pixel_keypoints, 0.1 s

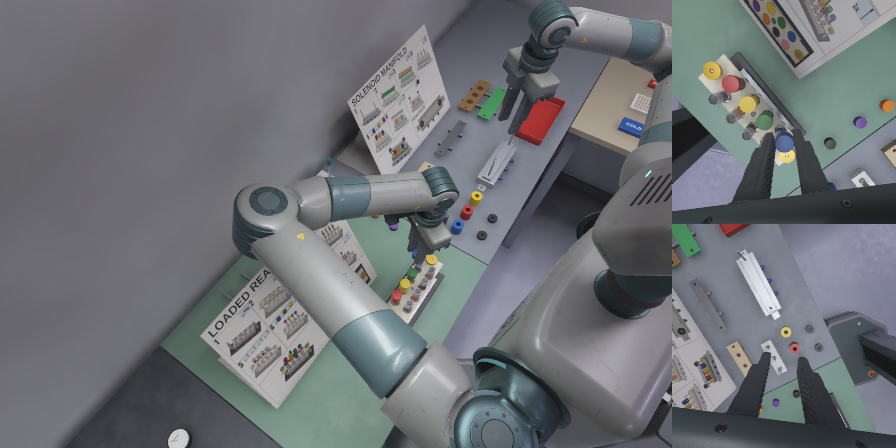R 417 -245 1059, 2 53 85, 32 80 -51, 36. L 193 70 1059, 1 52 85, -40 -78 48, 24. Base. Camera 1095, -1 -53 -85

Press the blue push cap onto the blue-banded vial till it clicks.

R688287500665335500677359500 L590507496579541491584551501 B500500500
